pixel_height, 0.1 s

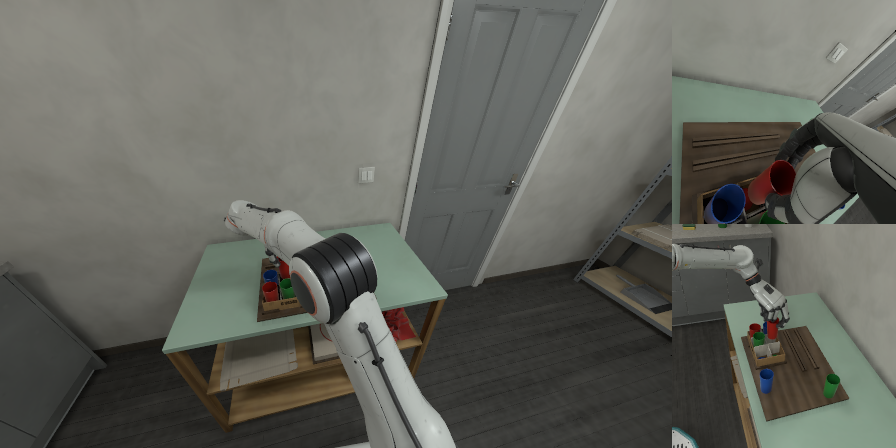R -202 578 666, 0 100 0, 54 -1 84, 46, tips 22 33 176, 33 100 178, 9 100 178, -15 61 80, -31 60 73. Camera 770, 0 54 84, 100 0 0

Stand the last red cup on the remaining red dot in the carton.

R283258188500500500485t500507498i500497500m500496499r500501500l501500500
